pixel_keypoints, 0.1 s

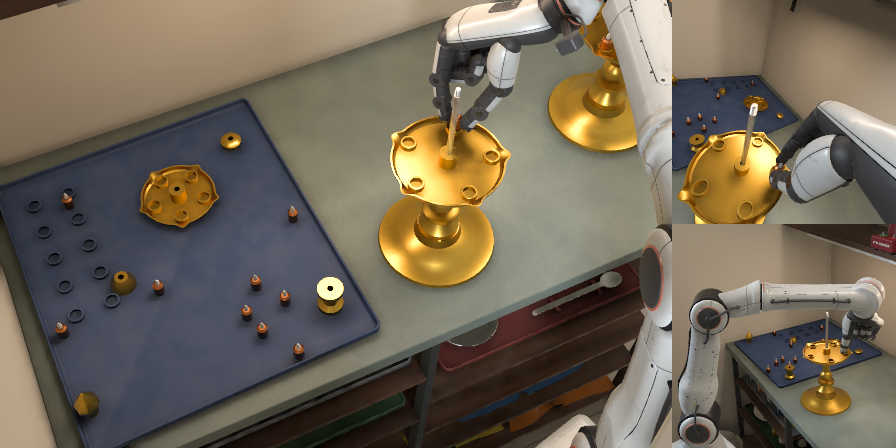R 168 -155 1274, -18 73 66, -87 -42 24, 2, tips 22 49 177, 23 81 178, 9 64 89, -15 61 79, -31 60 72. Base. Camera 1182, -1 -57 -82

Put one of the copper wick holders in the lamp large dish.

R641221501623336501612329500t502512497i502488496m500500500r500501499l501499500 B500500500
